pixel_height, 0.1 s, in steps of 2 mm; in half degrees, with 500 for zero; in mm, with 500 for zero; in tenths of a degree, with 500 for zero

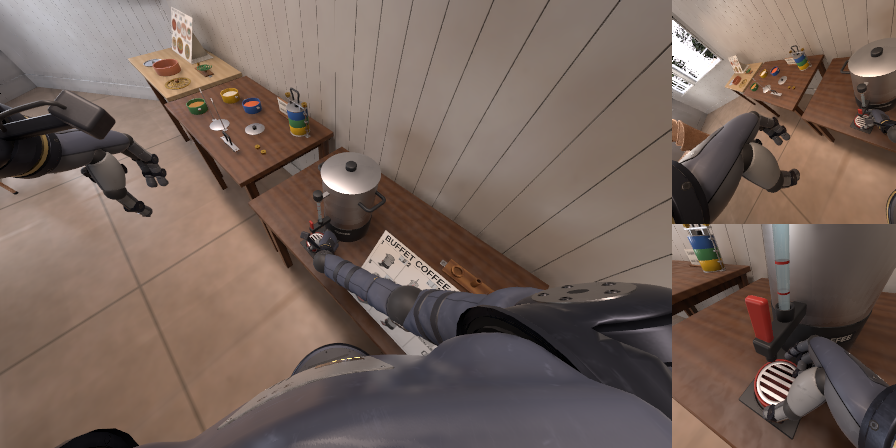R -76 808 468, -49 79 38, 62 0 78, 56, tips 15 -2 124, 15 95 125, 6 43 74, -10 40 64, -21 39 59. L -296 267 240, 0 100 0, 17 0 -99, 47, tips 15 -16 125, 24 -78 126, 6 -78 126, -10 -40 66, -21 -39 59. Base. Camera 1586, 0 83 56, 100 0 0

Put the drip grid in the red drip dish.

R319241394500500500501t500500500i500500500m500500500r500500501l500500501 L148192660t500500500i500500500m500500500r500500500l500500500 B500500500
